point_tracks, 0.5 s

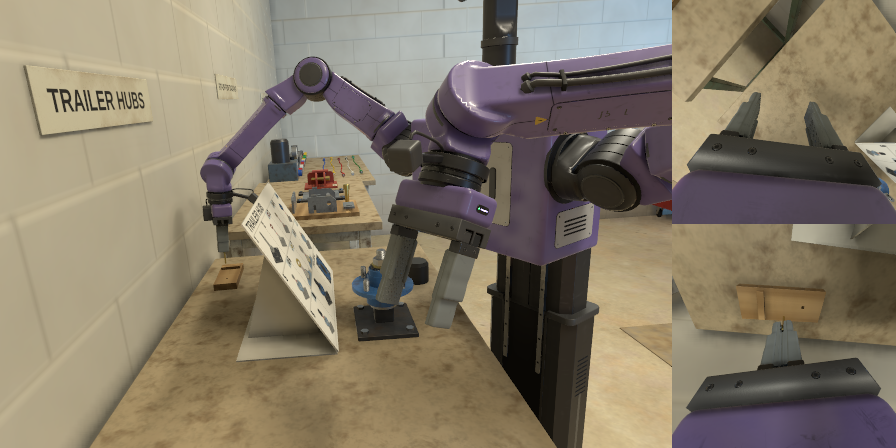R -305 61 1225, -1 97 26, 32 24 -92, 3. L 80 81 467, -28 96 1, -58 -18 80, 63. Base. Camera 461, -7 -96 -26
0: (219.6, 202.3, 1.194)
1: (221.8, 244.5, 1.235)
2: (222.6, 247.0, 1.214)
10: (446.0, 190.1, 0.466)
11: (385.9, 289.8, 0.500)
12: (443.4, 315.7, 0.434)
base: (0.000, 0.000, 0.000)

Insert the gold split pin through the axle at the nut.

0: (232.5, 189.1, 1.271)
1: (230.6, 229.0, 1.311)
2: (234.0, 230.9, 1.297)
10: (446.0, 189.8, 0.466)
11: (385.9, 289.5, 0.500)
12: (443.4, 315.2, 0.434)
